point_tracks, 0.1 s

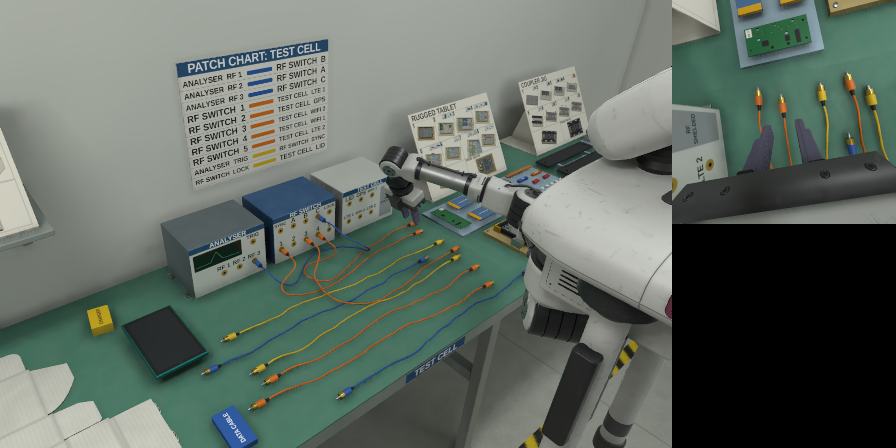R 220 -22 1543, 30 63 71, 66 41 -63, 31. Base. Camera 1666, 2 -85 -52
0: (401.6, 187.6, 1.457)
1: (403.6, 212.1, 1.559)
2: (416.6, 219.0, 1.527)
base: (0.000, 0.000, 0.000)

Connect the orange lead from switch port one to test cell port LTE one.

0: (405.6, 192.2, 1.473)
1: (408.1, 216.0, 1.575)
2: (420.6, 223.2, 1.541)
